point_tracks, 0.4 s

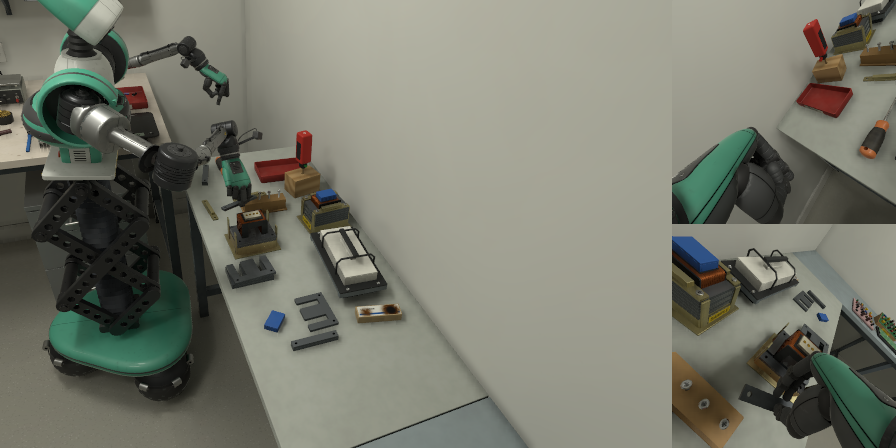R -296 -75 1604, -14 74 66, 50 62 -60, 6, tips 13 35 123, 23 54 124, 6 57 123, -10 43 56, -22 42 51. L -443 -461 1927, -8 80 60, -100 -8 -2, 0, tips 21 -44 81, 18 -47 124, 6 -44 75, -10 -40 66, -22 -39 59. Base. Camera 1005, 8 -80 -59
0: (241.3, 168.0, 1.525)
1: (238.9, 196.6, 1.611)
2: (242.2, 201.5, 1.596)
3: (0.013, 0.035, 0.123)
4: (0.023, 0.054, 0.124)
5: (0.006, 0.057, 0.123)
6: (-0.010, 0.043, 0.056)
7: (-0.022, 0.042, 0.051)
10: (215.5, 69.7, 1.855)
11: (214.8, 100.5, 1.927)
12: (220.1, 101.0, 1.927)
13: (0.021, -0.044, 0.081)
14: (0.018, -0.047, 0.124)
15: (0.006, -0.044, 0.075)
16: (-0.010, -0.040, 0.066)
17: (-0.022, -0.039, 0.059)
base: (0.000, 0.000, 0.000)

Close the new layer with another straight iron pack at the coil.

0: (245.3, 160.1, 1.507)
1: (238.4, 189.7, 1.587)
2: (243.3, 192.9, 1.582)
3: (0.018, 0.060, 0.112)
4: (0.021, 0.042, 0.119)
5: (0.005, 0.046, 0.118)
7: (-0.021, 0.042, 0.051)
10: (215.5, 69.7, 1.855)
11: (214.8, 100.6, 1.927)
12: (220.1, 101.0, 1.927)
14: (0.018, -0.048, 0.125)
15: (0.006, -0.044, 0.074)
